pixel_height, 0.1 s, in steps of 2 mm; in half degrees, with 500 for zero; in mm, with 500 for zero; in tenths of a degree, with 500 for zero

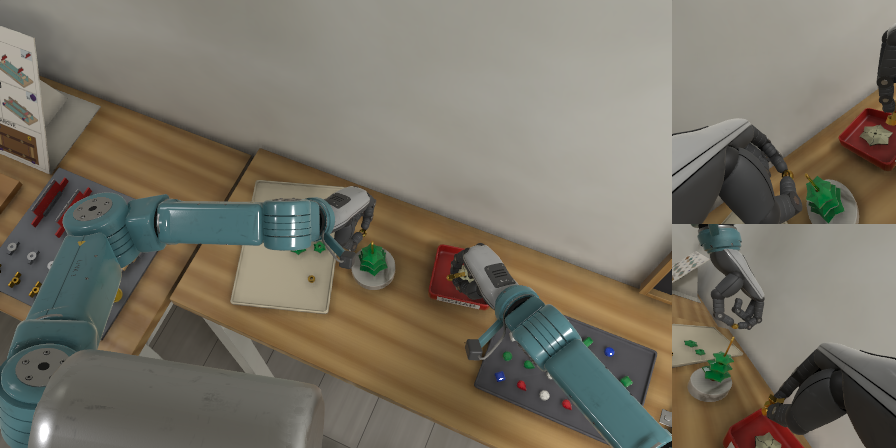R 128 1017 407, -31 91 28, -17 -34 92, 0, tips 16 37 124, 16 54 125, 6 45 62. L -25 1008 482, 19 98 -8, -46 2 -89, 2, tips 18 -34 106, 18 -58 108, 6 -44 64. Base. Camera 2038, -6 89 44, 100 7 0

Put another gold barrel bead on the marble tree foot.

R457274511500500500501t502508497i502491497m500500500 L369237514500500500498t500498499i500502499m500500502 B500500500
